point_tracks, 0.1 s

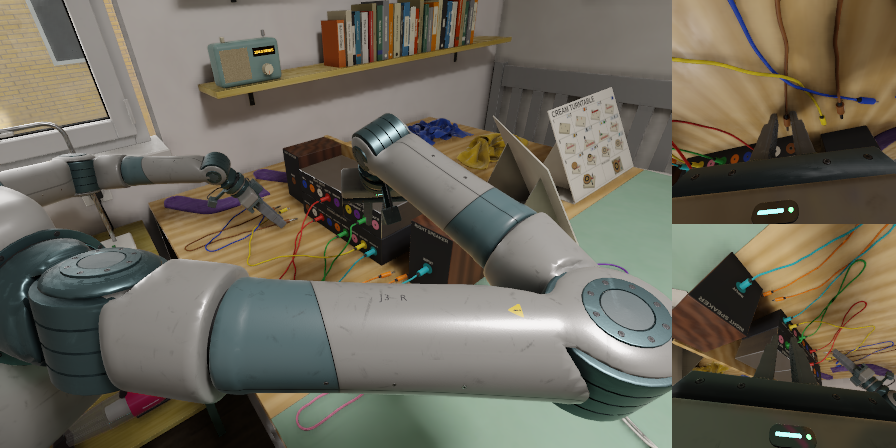R 85 -13 756, 7 39 92, -100 4 7, 21. L -177 -10 1132, 57 54 62, -42 -45 79, 23. Base. Camera 595, -7 -85 -53
0: (377.6, 189.7, 0.645)
1: (385.4, 216.5, 0.754)
2: (365.9, 217.2, 0.757)
10: (251.3, 197.6, 1.058)
11: (276.6, 217.0, 1.149)
12: (280.6, 223.0, 1.115)
base: (0.000, 0.000, 0.000)

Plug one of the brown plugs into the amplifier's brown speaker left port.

0: (377.8, 189.9, 0.646)
1: (385.5, 216.6, 0.754)
2: (366.0, 217.3, 0.757)
10: (253.2, 190.2, 1.049)
11: (276.8, 211.9, 1.141)
12: (281.0, 217.8, 1.107)
